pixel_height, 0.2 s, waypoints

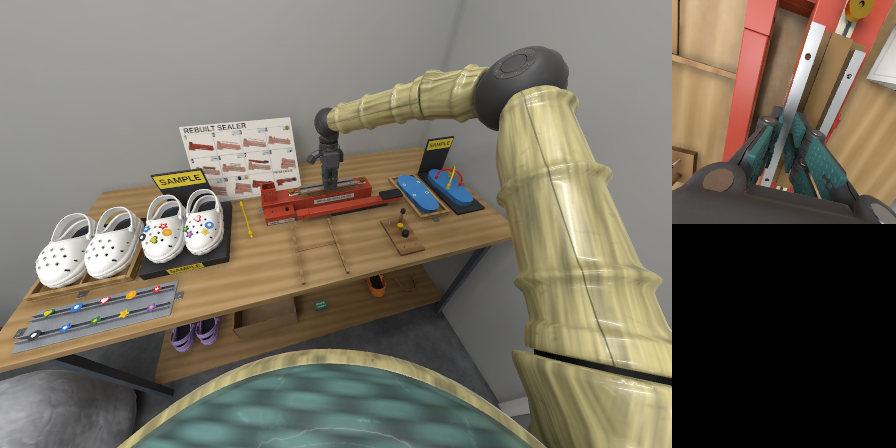R -24 507 724, 0 100 0, -28 0 96, 13. Base. Camera 609, 0 71 70, 100 0 0

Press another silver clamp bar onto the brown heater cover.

R329183099500500500487 B500500500
